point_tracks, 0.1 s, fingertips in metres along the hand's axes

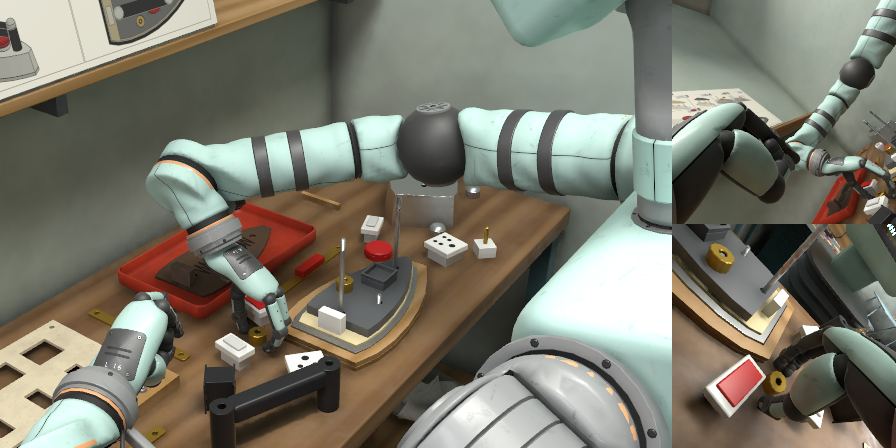R -93 130 1072, -3 88 48, 78 33 -54, 32, tips 13 17 105, 20 62 105, 5 62 105. L -146 96 813, 17 6 98, -14 99 -3, 0, tips 18 -37 67, 15 -39 104, 5 -37 62. Base. Camera 650, 3 -87 -49
0: (255.5, 245.0, 1.014)
1: (241.0, 324.0, 1.086)
2: (273.1, 341.2, 1.058)
3 thumb: (0.013, 0.017, 0.105)
4 index: (0.020, 0.062, 0.105)
5 middle: (0.005, 0.062, 0.105)
10: (119.5, 338.6, 0.695)
11: (171.4, 340.5, 0.813)
12: (174.5, 318.4, 0.814)
13 thumb: (0.018, -0.037, 0.067)
14 index: (0.015, -0.039, 0.104)
15 middle: (0.005, -0.037, 0.062)
base: (0.000, 0.000, 0.000)

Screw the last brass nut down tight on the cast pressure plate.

0: (255.4, 247.8, 1.017)
1: (241.0, 326.5, 1.088)
2: (273.2, 343.7, 1.060)
10: (118.9, 338.2, 0.696)
11: (170.9, 340.4, 0.814)
12: (174.0, 318.3, 0.814)
14 index: (0.015, -0.039, 0.105)
15 middle: (0.005, -0.036, 0.062)
